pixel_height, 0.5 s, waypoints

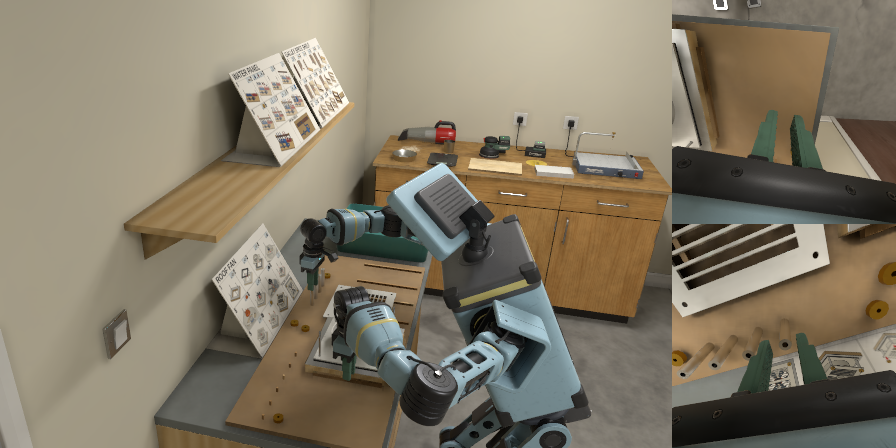R -65 1042 1752, -1 100 0, -34 -1 -94, 29. L 48 958 1177, -1 100 -1, -41 -1 -91, 17. Base. Camera 1141, 1 42 91, 100 -2 0

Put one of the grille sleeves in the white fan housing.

R312293061500500500500 L348371182 B500500500
